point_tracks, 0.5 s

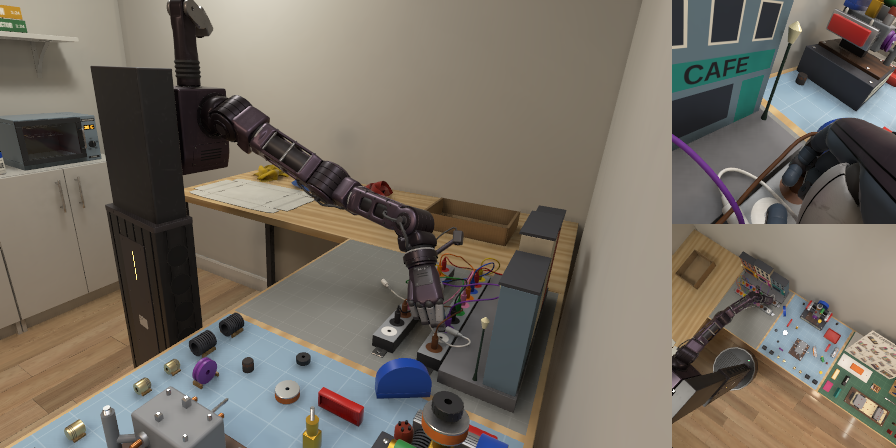R 200 190 762, 31 91 27, -22 34 -91, 8, tips 15 25 90, 15 55 92, 5 36 62, -9 34 56, -18 33 49. Base. Camera 490, 3 -94 -35
0: (425.3, 267.9, 0.730)
1: (441.5, 320.3, 0.775)
2: (441.8, 328.9, 0.749)
3: (0.015, 0.025, 0.090)
4: (0.015, 0.055, 0.092)
5: (0.005, 0.036, 0.062)
6: (-0.009, 0.034, 0.056)
7: (-0.018, 0.033, 0.049)
base: (0.000, 0.000, 0.000)

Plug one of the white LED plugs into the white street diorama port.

0: (413.0, 250.2, 0.732)
1: (428.9, 302.0, 0.782)
2: (430.7, 311.0, 0.752)
3: (0.015, 0.023, 0.090)
4: (0.014, 0.057, 0.091)
5: (0.005, 0.037, 0.062)
6: (-0.009, 0.034, 0.055)
